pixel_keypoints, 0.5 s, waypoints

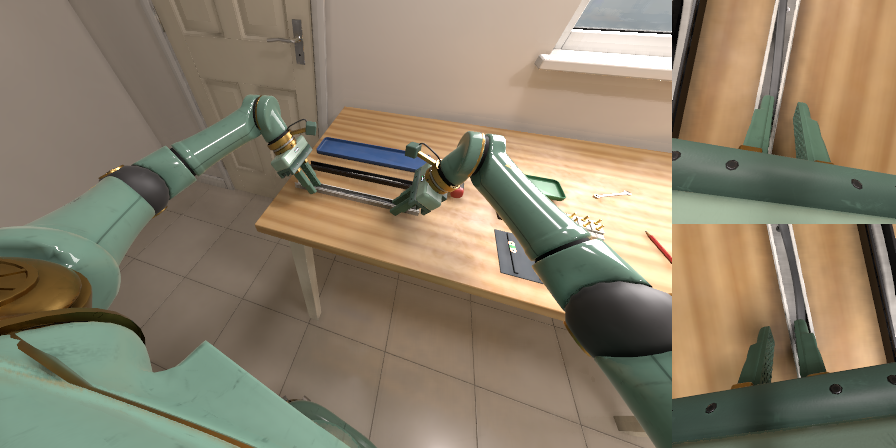R 155 -46 570, -47 37 81, 33 -77 54, 22. L -62 -105 618, 50 68 54, -33 72 -60, 22. Camera 1226, 0 -65 -76

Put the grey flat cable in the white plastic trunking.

R613408400567462415570444419 L441356422467427429474413432
